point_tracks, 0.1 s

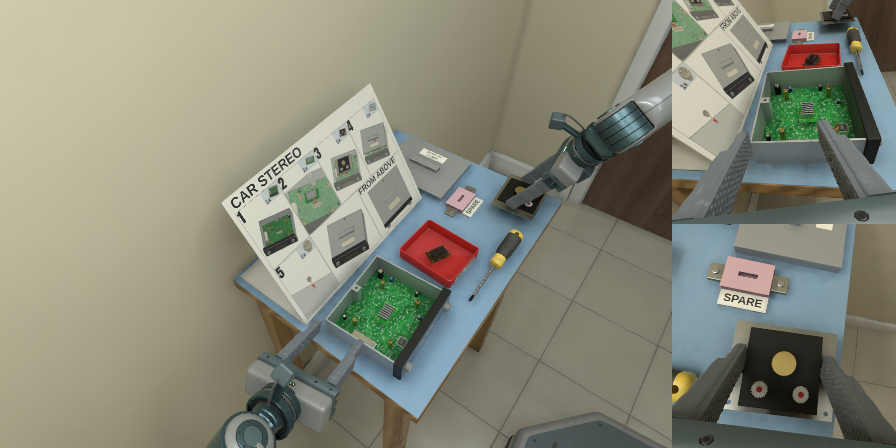R 417 -76 1023, -32 36 88, 59 -65 48, 79. L -1 195 771, 45 -32 83, 88 33 -35, 70. Base. Camera 815, -7 -64 -77
0: (561.2, 164.3, 0.918)
1: (511.8, 203.2, 0.999)
2: (529.2, 176.2, 1.047)
10: (297.9, 380.7, 0.671)
11: (358.5, 349.1, 0.755)
12: (311.8, 327.1, 0.787)
base: (0.000, 0.000, 0.000)

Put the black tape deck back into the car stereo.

0: (559.9, 154.6, 0.872)
1: (509.2, 194.7, 0.956)
2: (525.7, 169.5, 0.998)
10: (298.1, 380.9, 0.671)
11: (358.7, 349.3, 0.755)
12: (312.0, 327.2, 0.787)
